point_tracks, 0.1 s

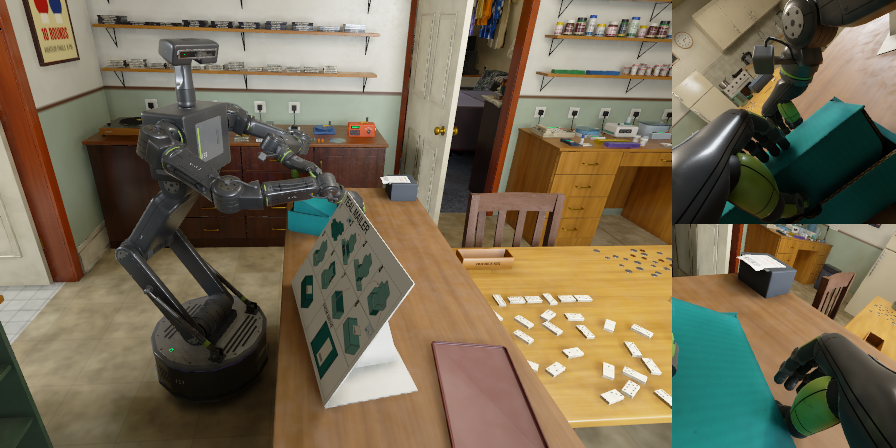R 43 -35 1461, -5 66 75, 87 -34 36, 19, tips 15 30 124, 21 65 125, 4 65 125, -13 65 122, -28 67 109. L -92 -116 1461, 30 91 28, -85 12 51, 52, tips 16 -12 125, 21 -79 125, 4 -80 125, -13 -78 122, -27 -80 109. Base. Camera 1538, 3 -90 -44
0: (349.6, 188.9, 1.371)
1: (342.2, 215.1, 1.454)
2: (351.7, 211.5, 1.468)
3: (0.015, 0.030, 0.124)
4: (0.021, 0.065, 0.125)
5: (0.004, 0.065, 0.125)
6: (-0.013, 0.065, 0.122)
7: (-0.028, 0.067, 0.109)
10: (298.4, 158.3, 1.428)
11: (301.1, 192.1, 1.479)
12: (317.6, 188.8, 1.442)
13: (0.016, -0.012, 0.125)
14: (0.021, -0.079, 0.125)
15: (0.004, -0.080, 0.125)
16: (-0.013, -0.078, 0.122)
17: (-0.027, -0.080, 0.109)
base: (0.000, 0.000, 0.000)

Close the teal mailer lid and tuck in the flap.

0: (349.0, 189.7, 1.373)
1: (341.5, 215.9, 1.455)
2: (351.5, 212.0, 1.470)
3: (0.016, 0.029, 0.124)
10: (298.1, 160.0, 1.431)
11: (302.4, 193.3, 1.479)
12: (315.4, 190.8, 1.450)
13: (0.015, -0.022, 0.124)
14: (0.021, -0.075, 0.125)
15: (0.004, -0.077, 0.125)
16: (-0.013, -0.073, 0.122)
17: (-0.027, -0.075, 0.109)
